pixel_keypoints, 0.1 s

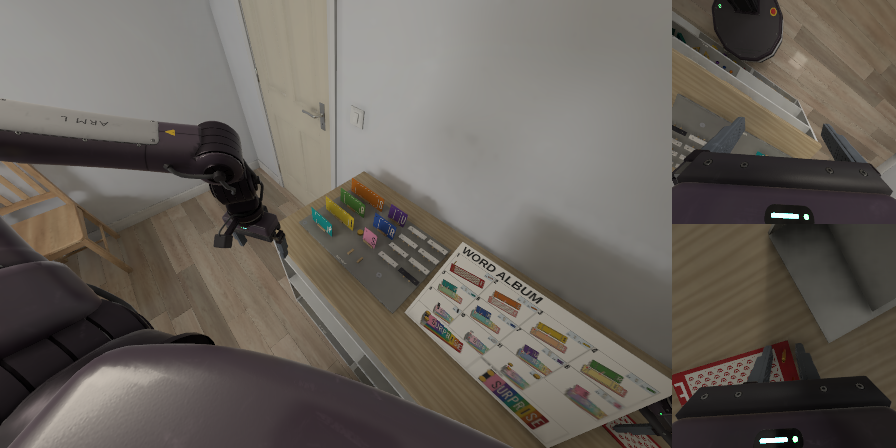R 669 467 542, -25 67 70, -27 -74 61, 32. L -187 58 575, 0 63 77, -95 -24 20, 110. Base. Head 18 50. Camera 754, 0 -63 -77

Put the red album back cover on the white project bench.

R833780515780806514760766513 L413486500405523500449542500 B500500500
